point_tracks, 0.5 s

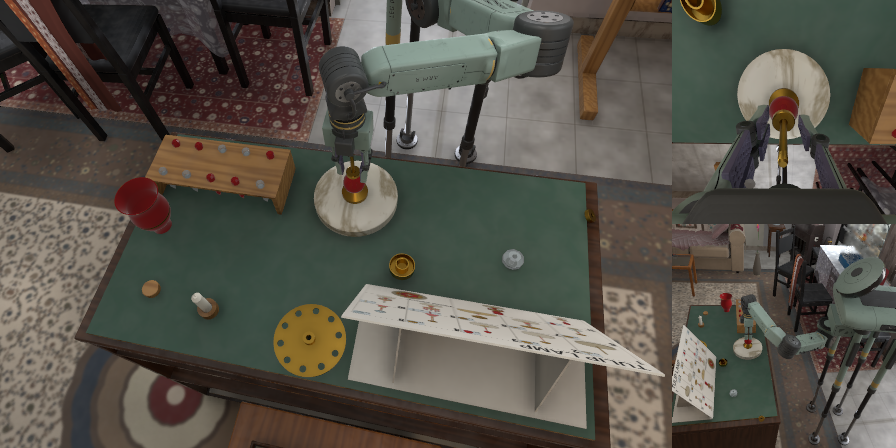R 34 -115 949, 9 48 87, -98 -14 17, 37. Base. Camera 920, -9 -47 -88
0: (347.6, 127.9, 0.844)
1: (365.3, 168.2, 0.944)
2: (337.7, 164.9, 0.954)
base: (0.000, 0.000, 0.000)

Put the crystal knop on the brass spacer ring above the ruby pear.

0: (347.0, 122.0, 0.832)
1: (366.3, 163.6, 0.931)
2: (335.7, 160.0, 0.942)
